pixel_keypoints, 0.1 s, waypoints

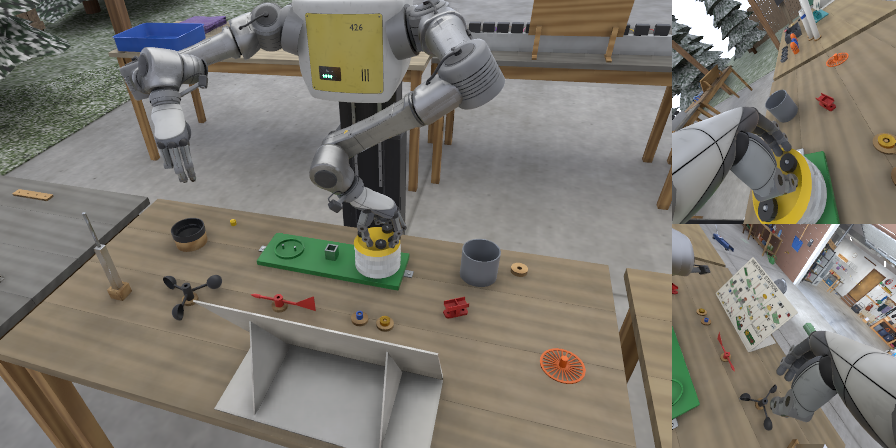R -335 -121 1093, 7 80 59, 19 57 -80, 33, tips 15 26 134, 25 75 135, 7 75 135, -11 44 71. L 109 42 1160, 7 80 59, -100 9 0, 35, tips 14 -24 133, 25 -75 135, 7 -76 134, -11 -44 68. Base. Camera 847, -7 -80 -59

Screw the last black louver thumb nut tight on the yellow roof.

R338346501353412498352426503t500500500i500500500r500500500 L544463500534528496553521504t501495500i500501500m500503501r500500503 B500500500
